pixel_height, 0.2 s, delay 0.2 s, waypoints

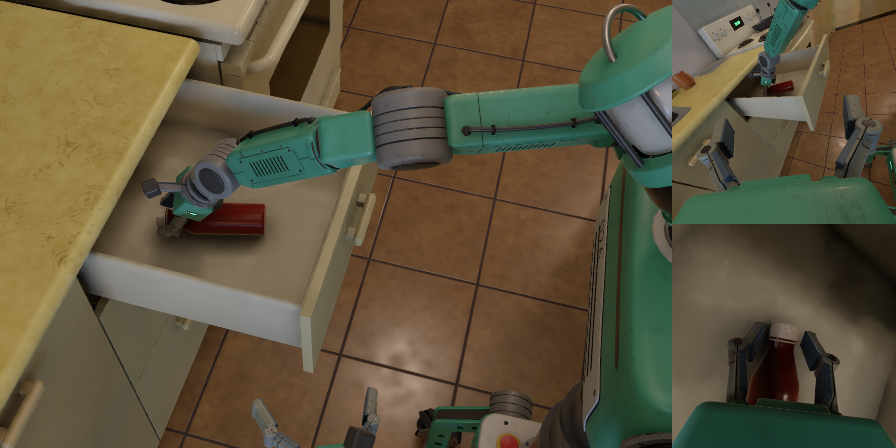R -294 1131 814, -58 80 15, 1 -18 98, 46. L -22 892 375, -21 22 95, 97 16 17, 116. Camera 1162, 0 82 58, 100 0 0

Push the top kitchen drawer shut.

R169212044499500500499 L313396271500500500500
